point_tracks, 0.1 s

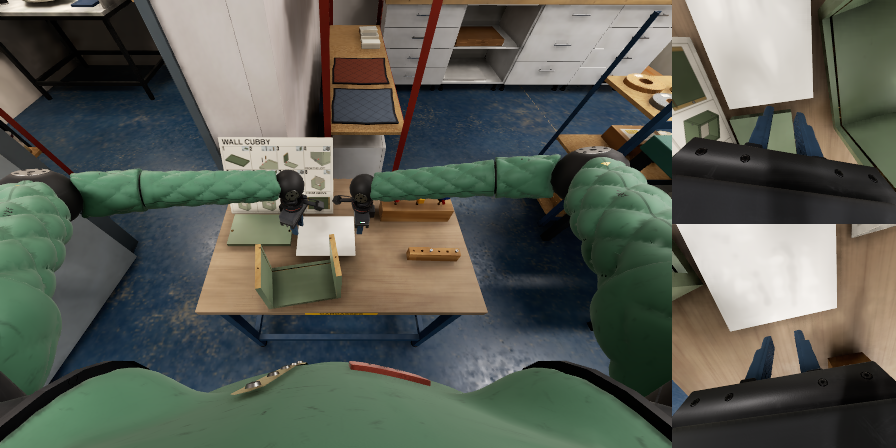R 86 11 955, 0 57 82, 0 -82 57, 30. L -133 12 901, 0 58 81, -36 76 -54, 30. Base. Head 0 54. Camera 856, 0 -57 -82
0: (360.7, 205.7, 0.856)
1: (358.5, 231.6, 0.940)
2: (357.8, 220.6, 0.969)
10: (292.2, 204.3, 0.803)
11: (293.7, 231.9, 0.887)
12: (300.0, 221.0, 0.914)
base: (0.000, 0.000, 0.000)
head: (0.000, 0.950)

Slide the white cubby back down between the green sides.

0: (360.2, 206.7, 0.859)
1: (358.0, 232.5, 0.943)
2: (357.3, 221.4, 0.971)
10: (288.5, 206.8, 0.842)
11: (291.8, 233.1, 0.926)
12: (294.6, 221.9, 0.954)
